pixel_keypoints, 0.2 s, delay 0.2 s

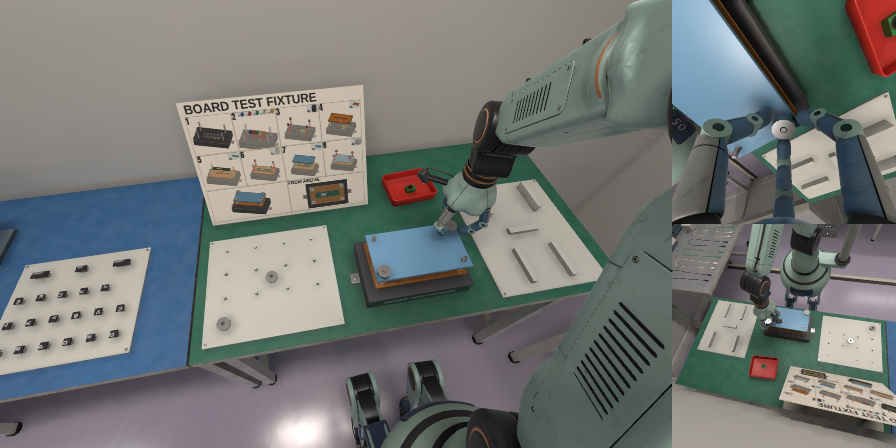R 252 1 636, 0 57 82, 81 -48 33, 35, tips 0 -25 147, 22 13 147, -22 12 147. Base. Head -10 56. Camera 643, 0 -56 -83

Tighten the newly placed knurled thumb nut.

R634445500617518487610483513t500500500i501500500m500500500
